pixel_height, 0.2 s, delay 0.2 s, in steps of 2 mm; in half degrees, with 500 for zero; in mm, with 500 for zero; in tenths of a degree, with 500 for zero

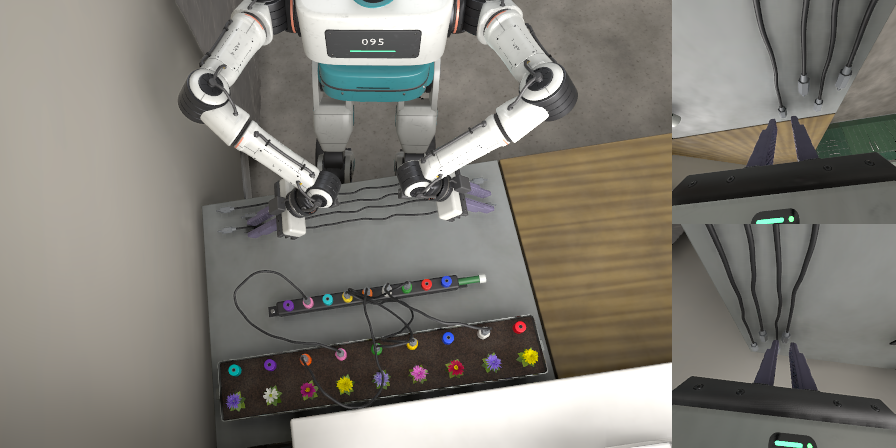R -277 1246 440, -71 70 -7, 10 0 -100, 20. L 273 1242 493, 70 71 7, -10 0 100, 27. Base. Camera 2081, -6 94 34, 100 6 0

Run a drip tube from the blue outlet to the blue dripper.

R254229412500500500500 L484202415500500500493 B500500500
